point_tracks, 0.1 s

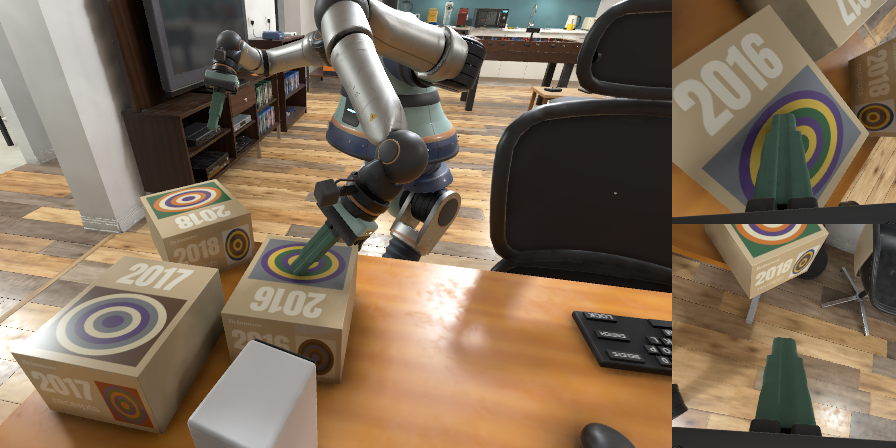R -326 -262 941, -17 98 -10, -98 -18 -6, 0. L -56 65 555, -61 66 43, -57 -75 34, 0. Camera 1203, 2 -85 -52
0: (221.0, 81.1, 0.953)
1: (215.5, 124.5, 0.941)
2: (207.9, 123.0, 0.940)
10: (347.3, 213.1, 0.504)
11: (295.6, 259.9, 0.559)
12: (302.4, 270.1, 0.552)

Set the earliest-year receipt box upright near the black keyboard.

0: (220.7, 81.2, 0.952)
1: (215.3, 124.7, 0.940)
2: (207.6, 123.2, 0.939)
10: (358.6, 210.5, 0.524)
11: (308.3, 256.8, 0.579)
12: (315.6, 266.6, 0.572)
